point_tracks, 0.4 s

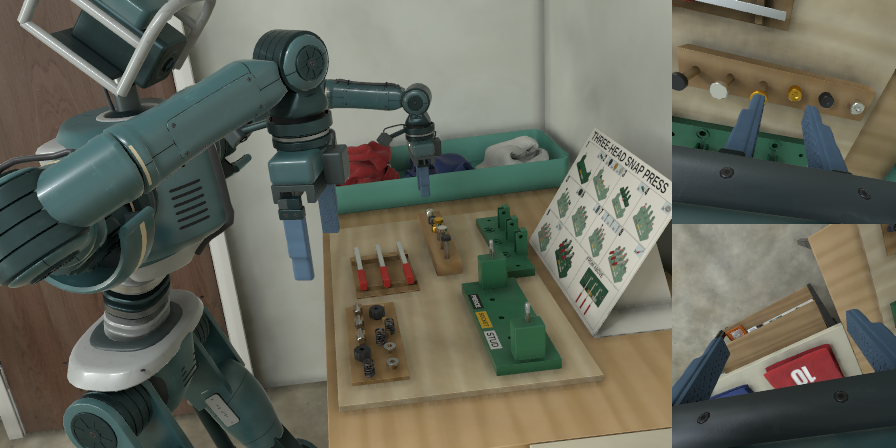R -21 23 793, 12 91 39, 23 -41 88, 110. L 203 -83 1608, 12 92 38, -3 -38 92, 36. Base. Camera 735, -12 -91 -39
0: (301.8, 142.6, 0.746)
1: (301.2, 270.1, 0.736)
2: (330.1, 220.1, 0.851)
10: (418.9, 137.0, 1.562)
11: (421.0, 183.1, 1.634)
12: (424.5, 191.1, 1.582)
base: (0.000, 0.000, 0.000)

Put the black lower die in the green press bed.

0: (301.0, 142.8, 0.742)
1: (300.1, 270.9, 0.731)
2: (329.4, 221.1, 0.846)
10: (426.2, 151.0, 1.644)
11: (428.3, 194.3, 1.715)
12: (432.0, 202.2, 1.663)
